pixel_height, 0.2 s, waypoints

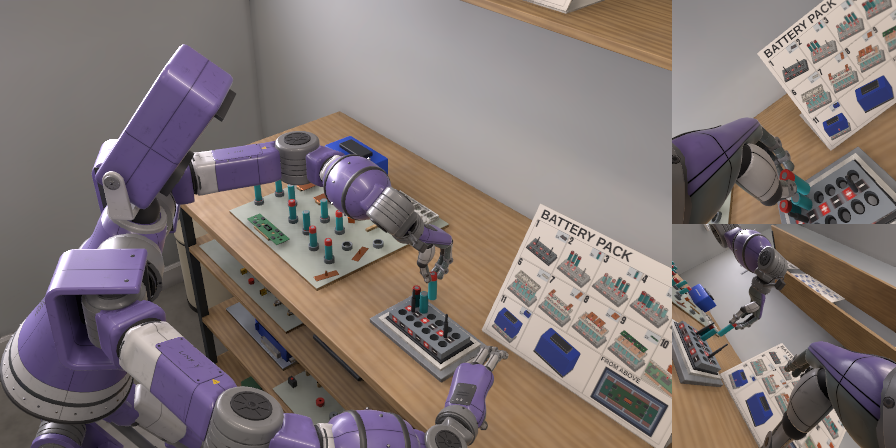R 222 954 861, 52 68 52, 16 -68 72, 96, tips 15 -12 123, 21 106 124, 4 106 125, -13 107 122. L 168 953 1175, 0 100 0, -80 0 -60, 10, tips 16 -33 124, 24 -58 125, 6 -58 126, -10 -42 56. Base. Camera 1105, -2 57 82, 100 3 0

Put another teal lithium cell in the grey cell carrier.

R484388151500500500500t500500500i500500500m500500500r500500500 L432286122500500499490t501487496i499506498m499508496r500500500 B500500500
